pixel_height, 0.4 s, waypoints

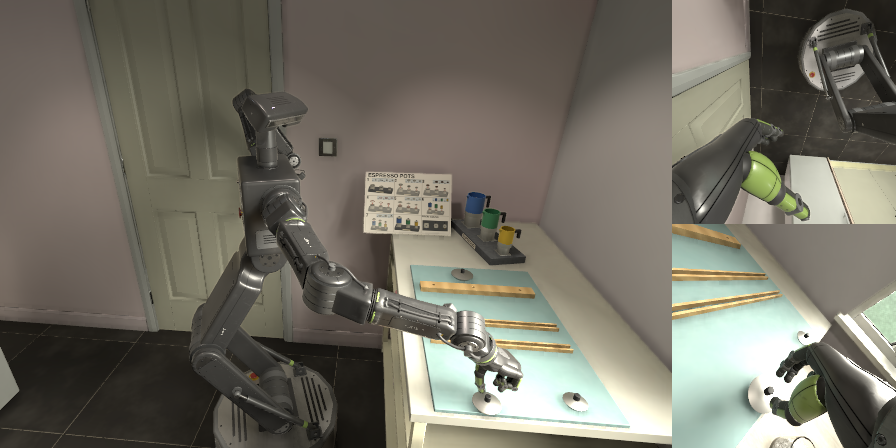R 369 709 658, 1 100 1, 96 -1 26, 29, tips 15 25 124, 24 69 125, 6 69 125, -10 40 66, -22 39 59. L -301 623 1544, -76 30 -58, -14 -94 -30, 96, tips 15 12 123, 21 -106 124, 4 -106 125, -13 -107 122, -28 -104 102. Base. Camera 785, 1 42 91, 100 -2 0

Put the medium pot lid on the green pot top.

R488390060500500500501t500502500i500499500m500499500l500500499 L261202162500500500500 B500500500
